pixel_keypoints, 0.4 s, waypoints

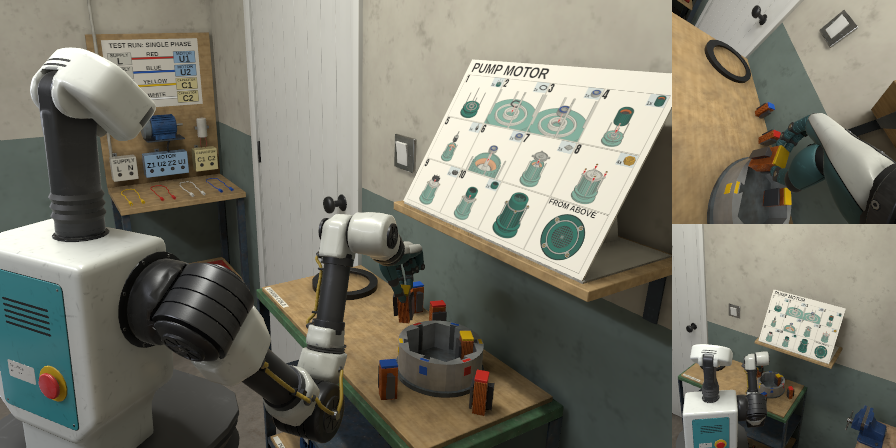R 137 133 1160, 30 85 43, 25 -51 83, 26, tips 15 25 124, 24 66 125, 6 66 125, -10 42 56, -22 42 51. Base. Camera 693, -1 -94 -33

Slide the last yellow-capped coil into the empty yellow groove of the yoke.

R549521501564602505567588495t501525492i498487496m499488495r500500500l500500500 B493482488
